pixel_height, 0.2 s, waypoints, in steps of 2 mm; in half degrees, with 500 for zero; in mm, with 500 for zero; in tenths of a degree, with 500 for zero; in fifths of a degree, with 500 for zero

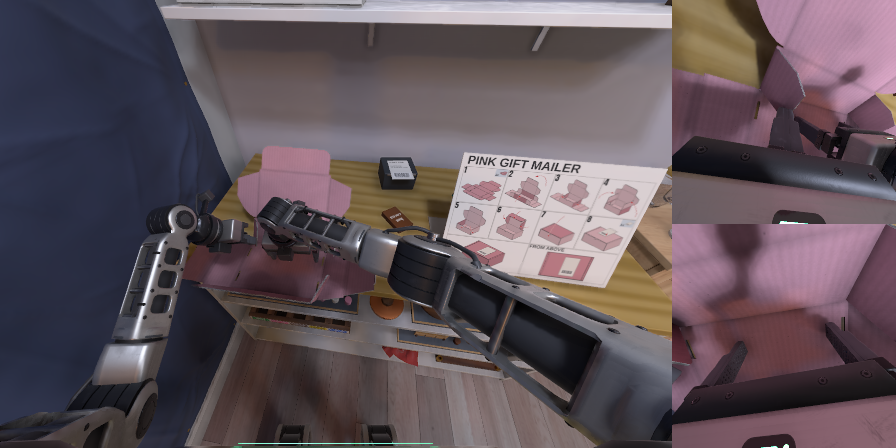R -116 529 355, 1 98 19, 100 0 -8, 110. L -232 480 373, 35 83 43, 94 -32 -14, 0. Base. Head 0 48. Camera 1345, 0 74 67, 100 0 0

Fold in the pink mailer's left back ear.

R296258401500501500501 L233248443504500508500 E504498
